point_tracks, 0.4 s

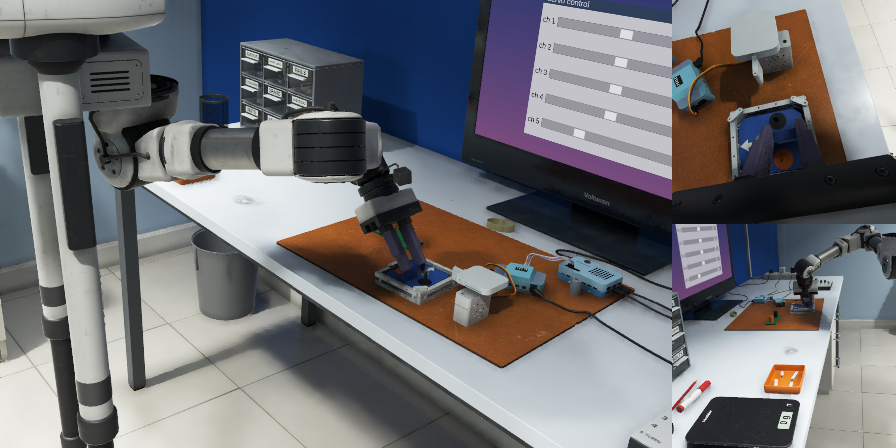R 130 64 1322, 41 91 -10, -71 24 -66, 27. Base. Camera 1384, 5 -92 -40
0: (381.9, 197.1, 1.335)
1: (419.3, 256.3, 1.338)
2: (401.7, 263.7, 1.307)
base: (0.000, 0.000, 0.000)

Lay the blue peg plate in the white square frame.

0: (381.4, 203.0, 1.339)
1: (413.8, 264.1, 1.333)
2: (406.2, 267.4, 1.320)
